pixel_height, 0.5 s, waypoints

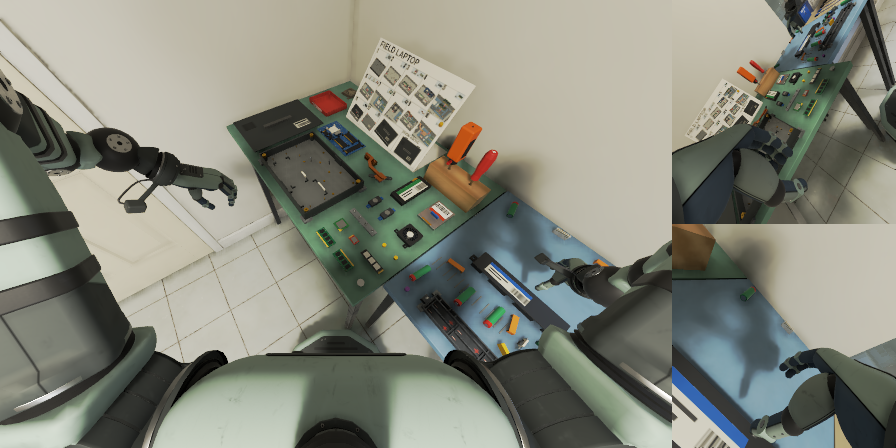R 529 543 179, -2 100 5, 82 -2 57, 66, tips 12 0 105, 20 78 105, 6 78 105, -8 34 55. L -274 428 323, 0 100 0, -94 0 -35, 30, tips 12 -18 104, 18 -61 105, 3 -61 105, -10 -61 102. Base. Head 0 58. Camera 607, 0 85 53, 100 0 0

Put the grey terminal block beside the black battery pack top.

R574230064496495498501t500500500i500500500m500500500r500500499 L221202180500500500501t500500500r500500500 B500500500
